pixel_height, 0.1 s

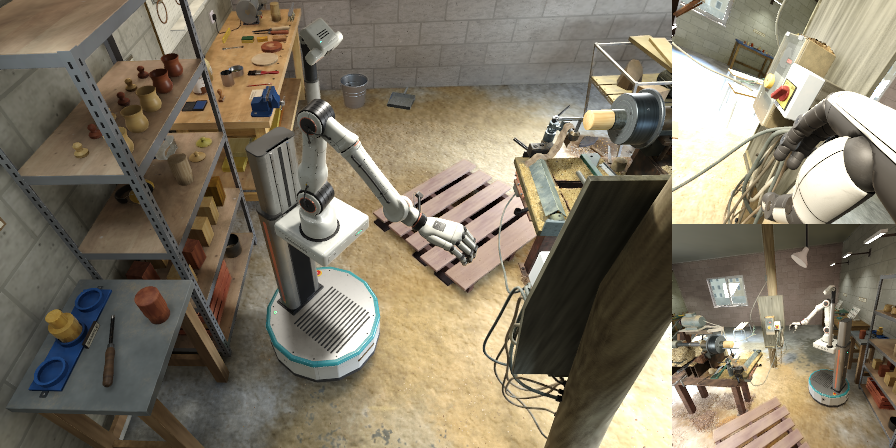R 391 1168 959, 46 88 -6, 76 -43 -49, 44, tips 21 34 177, 30 99 178, 6 99 178, -17 100 173, -39 103 155. Base. Camera 1387, -4 72 69, 100 5 0

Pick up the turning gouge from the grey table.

R460250218500500500501t500499500i500500500m500501500l500500500 B484487484
